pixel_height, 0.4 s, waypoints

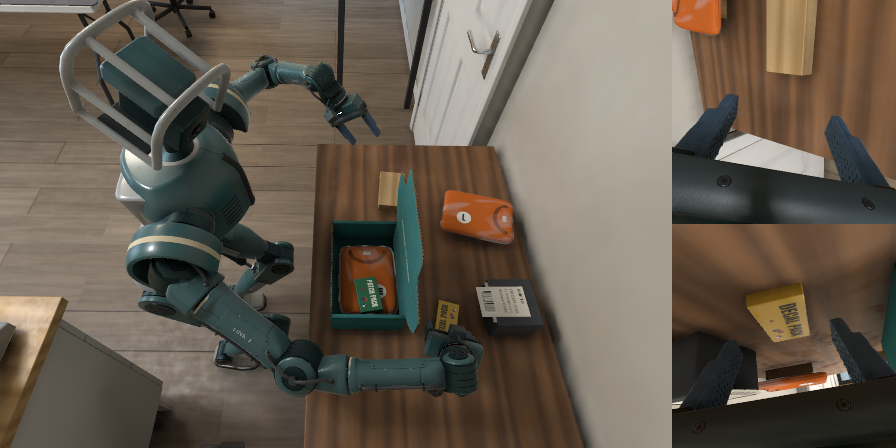R 277 905 299, 19 76 62, -96 1 28, 80. L 93 810 842, 60 77 -23, -72 64 27, 80. Base. Camera 959, 1 83 55, 100 -1 0

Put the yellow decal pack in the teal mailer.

R445328018500500500500 L363135149 B500500500
